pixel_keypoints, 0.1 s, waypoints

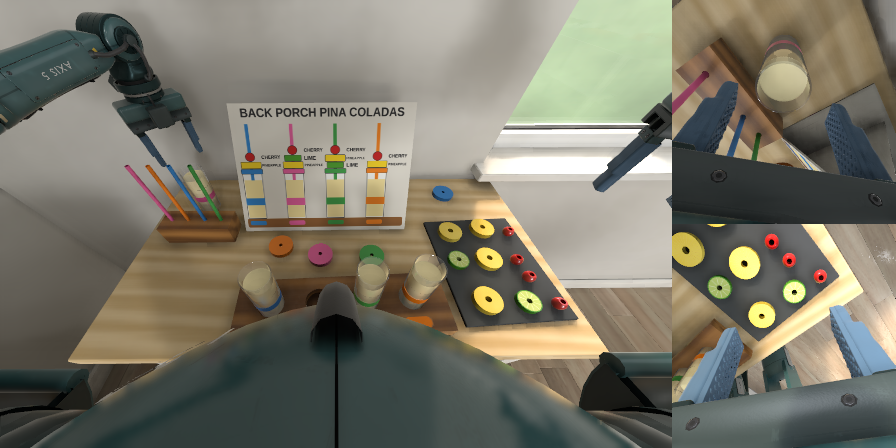R 413 -47 302, 0 64 76, 90 33 -28, 72. L -363 -165 521, 0 65 76, 70 -54 46, 72. Base. Head 0 50. Camera 471, 0 -64 -77

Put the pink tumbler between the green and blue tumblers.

R897302501 L325347582 B500500500 E498497
